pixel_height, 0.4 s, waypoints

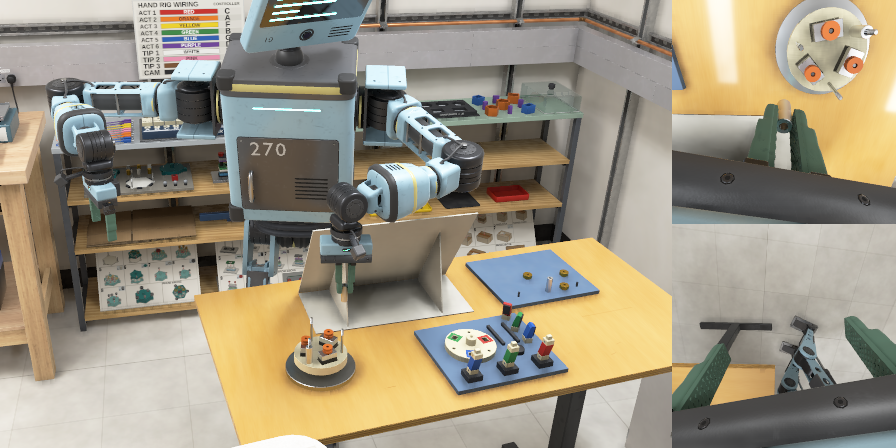R -548 849 1651, -1 100 0, -55 -1 84, 110. L 39 885 1448, 0 100 0, -100 0 -6, 13. Base. Camera 1074, 1 45 89, 100 -2 0

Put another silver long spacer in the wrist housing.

R103225225500500500500 L311297165500499500494 B500500500
